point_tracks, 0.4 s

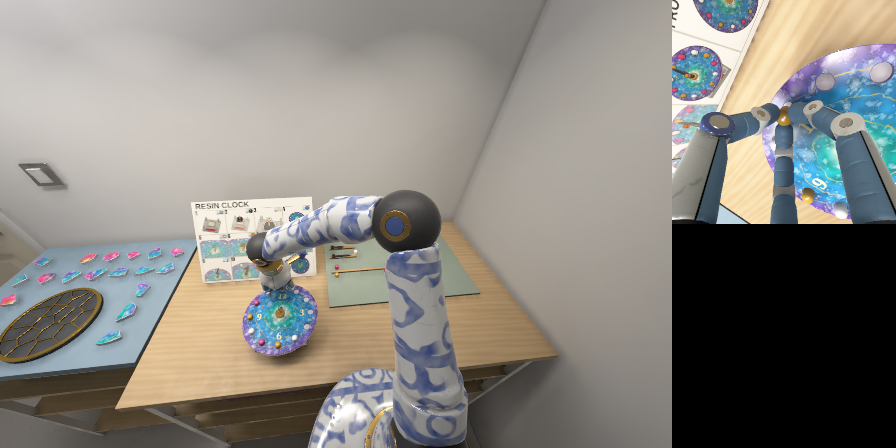R -175 194 717, -4 55 83, 12 83 -54, 10, tips 0 -13 146, 11 6 146, -11 6 146. Base. Camera 704, 0 -77 -64
0: (273.3, 269.4, 0.617)
1: (280.5, 279.1, 0.725)
2: (280.3, 288.2, 0.709)
3: (0.000, -0.013, 0.146)
4: (0.011, 0.006, 0.146)
5: (-0.011, 0.006, 0.146)
base: (0.000, 0.000, 0.000)

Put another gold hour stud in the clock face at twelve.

0: (274.2, 271.1, 0.622)
1: (281.1, 281.9, 0.727)
2: (281.0, 288.0, 0.716)
3: (0.000, -0.002, 0.141)
4: (-0.001, -0.003, 0.138)
5: (0.002, -0.002, 0.138)
